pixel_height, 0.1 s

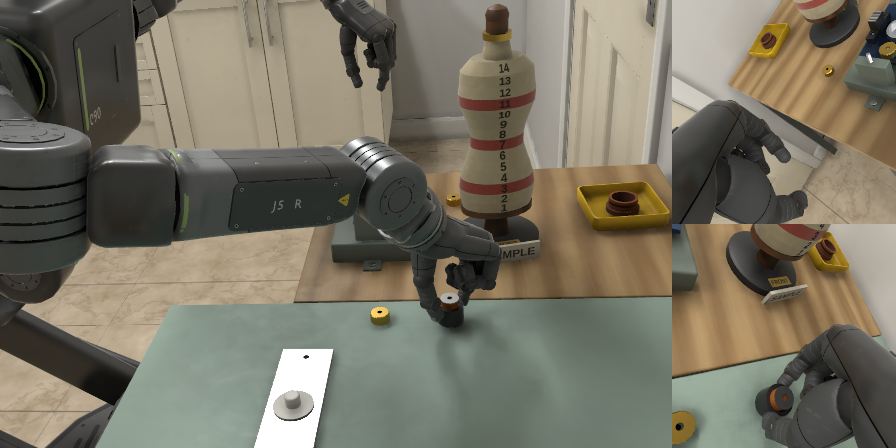R 80 489 683, 0 100 0, 78 1 62, 13, tips 15 27 124, 15 67 125, 6 44 69, -10 40 61, -21 39 55. L 17 379 1168, 0 100 0, -80 -1 60, 17, tips 15 -24 125, 15 -69 125, 6 -43 74, -10 -40 66, -21 -39 60. Base. Camera 518, -5 48 88, 99 10 0

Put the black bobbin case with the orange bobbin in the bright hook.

R443279050500498500487t501511497i501491498m500500498r500500498l500500498 L368080139500500500499t501500500i500500500m500500500r500500499l500500499 B500500500
